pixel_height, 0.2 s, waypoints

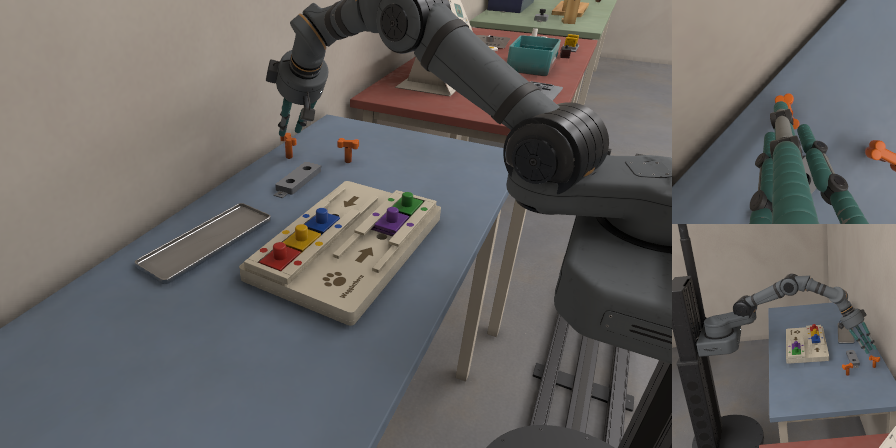R -111 459 1150, -24 83 51, 58 -30 76, 31. Base. Camera 555, 0 54 84, 100 0 0

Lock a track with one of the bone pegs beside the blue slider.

R286121093505501504500 B500500500
